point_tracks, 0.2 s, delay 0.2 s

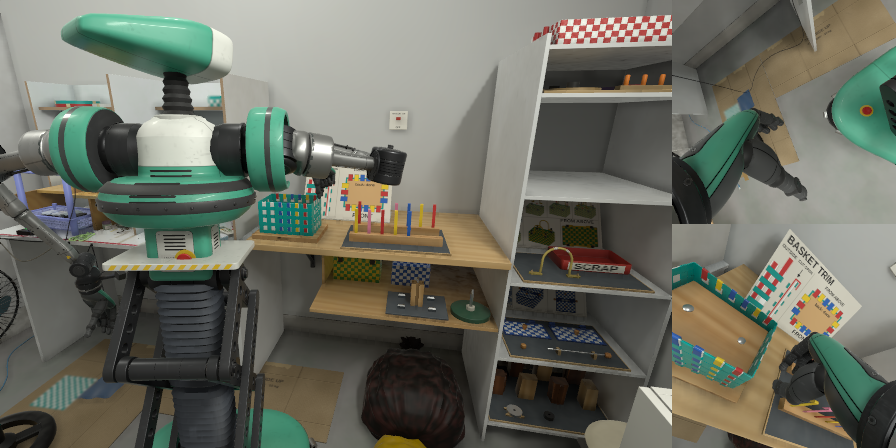R -59 -115 1341, 1 94 33, 23 -33 92, 7, tips 15 31 124, 16 62 125, 7 43 74, -10 40 66, -22 39 60. L -723 332 1083, 0 98 -22, 2 -22 -98, 96, tips 15 12 123, 21 -106 124, 4 -106 125, -13 -107 122, -28 -104 102. Base. Camera 1281, 0 -95 -30
0: (318.6, 161.4, 1.301)
1: (318.5, 193.8, 1.328)
2: (320.4, 192.1, 1.353)
3: (0.015, 0.031, 0.124)
4: (0.016, 0.062, 0.125)
5: (0.007, 0.043, 0.074)
6: (-0.010, 0.040, 0.066)
7: (-0.022, 0.039, 0.060)
10: (105.5, 291.1, 1.109)
11: (87.4, 332.4, 1.026)
12: (111.1, 329.4, 1.139)
13: (0.015, 0.012, 0.123)
14: (0.021, -0.106, 0.124)
15: (0.004, -0.106, 0.125)
16: (-0.013, -0.107, 0.122)
17: (-0.028, -0.104, 0.102)
base: (0.000, 0.000, 0.000)

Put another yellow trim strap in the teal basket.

0: (346.1, 161.8, 1.289)
1: (345.3, 194.6, 1.314)
2: (346.6, 192.9, 1.339)
4: (0.015, 0.062, 0.125)
5: (0.006, 0.043, 0.073)
7: (-0.021, 0.039, 0.059)
10: (105.6, 291.0, 1.109)
11: (87.4, 332.3, 1.026)
12: (111.1, 329.3, 1.139)
